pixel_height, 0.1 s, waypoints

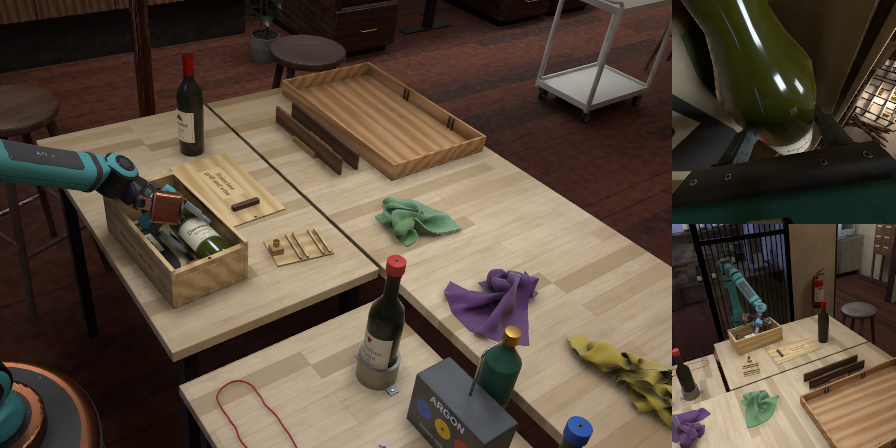R -251 1002 1264, 80 59 -11, 57 -68 46, 76. Base. Camera 1063, 5 60 80, 100 -9 0

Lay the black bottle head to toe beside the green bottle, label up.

R180216100483500520500 B499500500
